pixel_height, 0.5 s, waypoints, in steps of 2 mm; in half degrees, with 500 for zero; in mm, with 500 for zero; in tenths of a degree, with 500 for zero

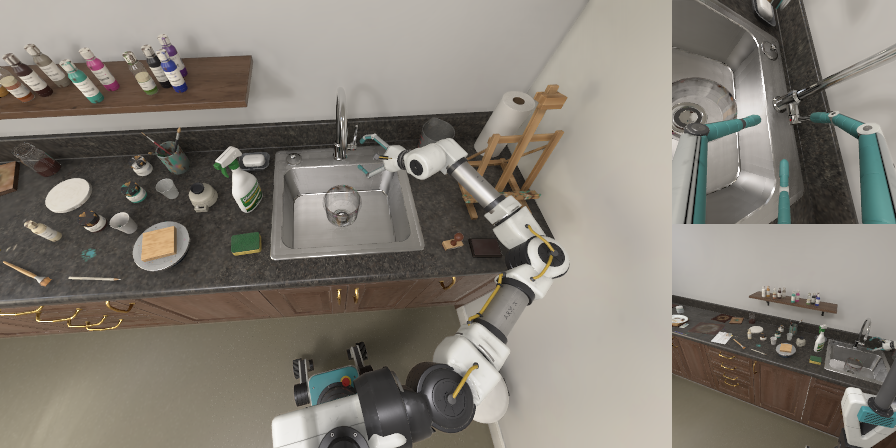R 110 745 693, -46 61 65, 53 -39 75, 87, tips 0 -46 199, 45 26 200, -44 26 199. Base. Camera 1774, 0 88 48, 100 0 0

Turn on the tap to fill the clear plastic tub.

R367125547504497502457t500524500i479488500m519488500 B500500500
